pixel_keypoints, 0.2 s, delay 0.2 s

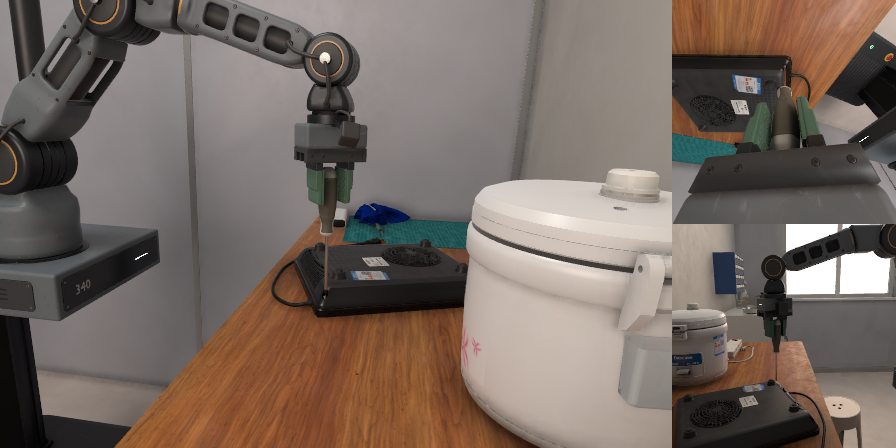R -10 -45 659, -3 97 25, -91 8 -41, 32. Camera 313, 4 -97 -24

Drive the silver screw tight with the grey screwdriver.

R493331502495452500489454506
